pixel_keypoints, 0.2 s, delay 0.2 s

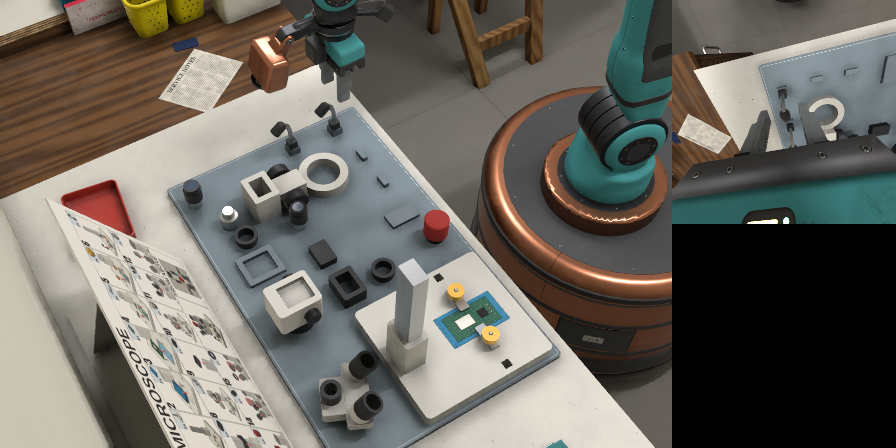R -1 -231 1486, 2 60 80, 52 68 -52, 40. Camera 1183, -2 -59 -80

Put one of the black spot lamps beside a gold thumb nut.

R495244530487306528506338529
